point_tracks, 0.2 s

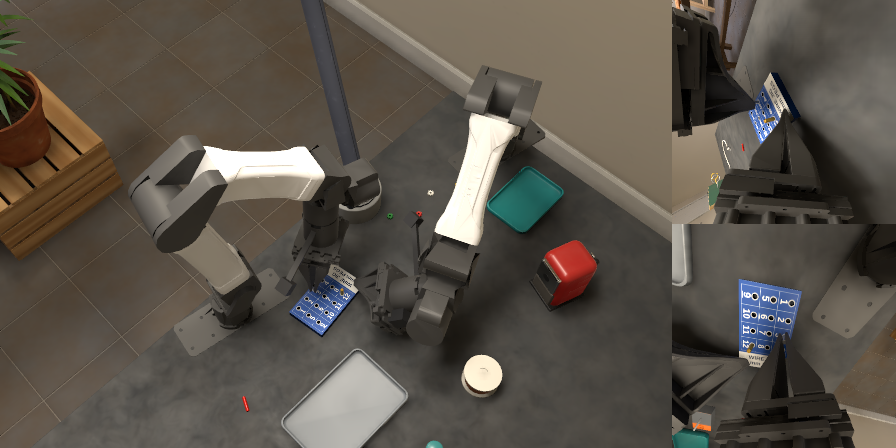R -38 106 1258, -1 62 78, -96 -22 16, 5. L 40 99 1273, -76 21 61, 63 46 63, 0. Camera 1164, -2 -51 -86
0: (312.0, 242.4, 1.164)
1: (319.8, 286.7, 1.256)
2: (305.7, 283.3, 1.260)
10: (416.4, 268.4, 1.200)
11: (362.0, 282.9, 1.279)
12: (354.9, 278.1, 1.267)

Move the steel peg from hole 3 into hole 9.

0: (312.0, 242.4, 1.164)
1: (318.2, 286.4, 1.256)
2: (306.9, 283.6, 1.260)
10: (416.3, 268.4, 1.200)
11: (362.0, 282.9, 1.279)
12: (354.9, 278.0, 1.267)
